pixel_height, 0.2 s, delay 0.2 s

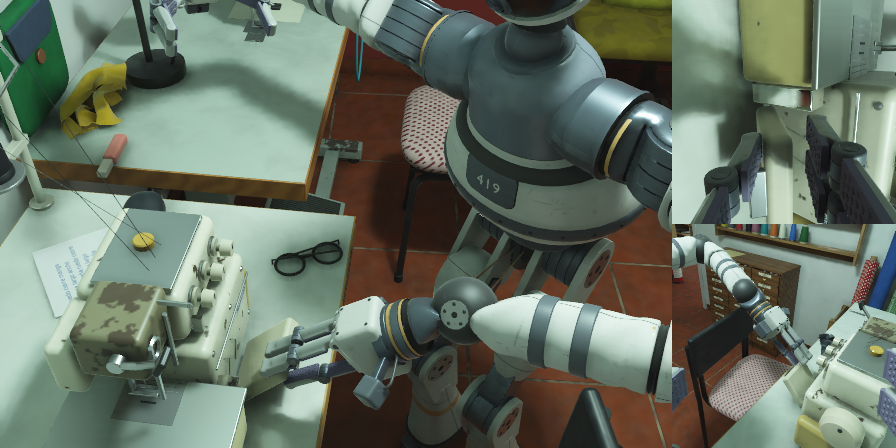R -140 416 814, 40 30 -87, -89 -9 -44, 120. L -52 671 492, -81 57 11, -57 -82 8, 31. Camera 755, 0 67 74, 100 -1 0

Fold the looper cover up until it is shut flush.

R223036339 L261353103503500519499
